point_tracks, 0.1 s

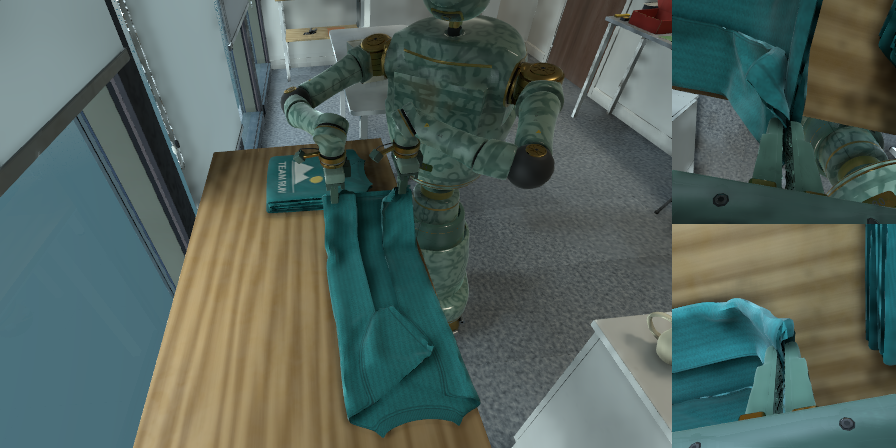R -5 -73 1045, 3 70 71, -12 -71 70, 4. L 185 -101 1062, 4 70 71, -11 -70 70, 5. Base. Camera 1617, -4 -74 -68
0: (331.6, 161.1, 0.959)
1: (333.8, 199.4, 1.036)
2: (332.8, 193.7, 1.053)
10: (404.5, 151.3, 0.977)
11: (399.7, 184.3, 1.071)
12: (401.8, 190.0, 1.053)
base: (0.000, 0.000, 0.000)

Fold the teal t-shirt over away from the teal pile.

0: (331.4, 161.2, 0.959)
1: (333.6, 199.0, 1.038)
2: (332.8, 194.2, 1.052)
10: (404.4, 151.4, 0.977)
11: (399.6, 184.1, 1.071)
12: (401.8, 190.2, 1.053)
base: (0.014, 0.013, 0.000)
